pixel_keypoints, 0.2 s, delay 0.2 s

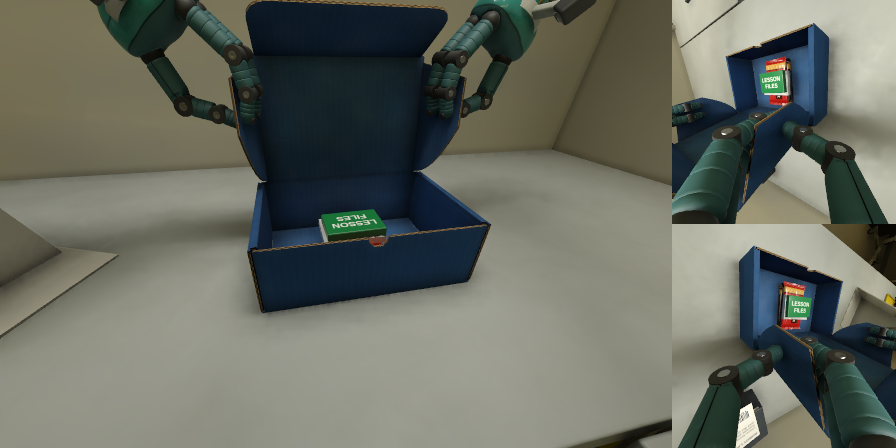R 141 -148 329, -54 81 24, -76 -34 -55, 0, tips 0 -9 145, 12 7 146, -12 8 146. L -108 -123 285, 58 69 44, -82 51 28, 0, tips 0 6 145, 12 -9 147, -12 -11 147. Base. Head -11 31. Camera 1047, 0 -85 -52

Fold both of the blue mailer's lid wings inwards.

R682202477603334479595316485t500511495i500489495m500491497 L299179467411341493421320499t500488494i500511495m500510495 B500500500 E501500
